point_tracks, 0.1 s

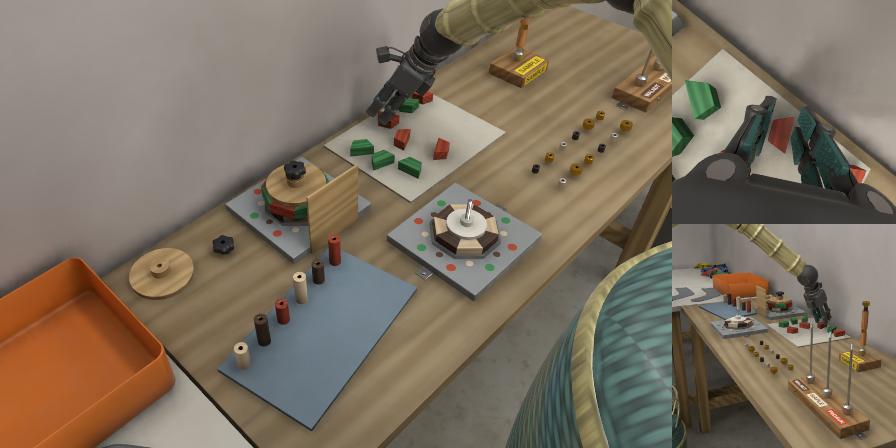R 103 -253 1386, -43 47 77, 39 -67 63, 33. Camera 865, -2 -70 -71
0: (411.3, 70.0, 1.294)
1: (378.1, 113.0, 1.369)
2: (386.4, 99.4, 1.402)

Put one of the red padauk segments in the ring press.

0: (411.3, 71.3, 1.296)
1: (378.2, 114.1, 1.372)
2: (386.4, 100.6, 1.405)
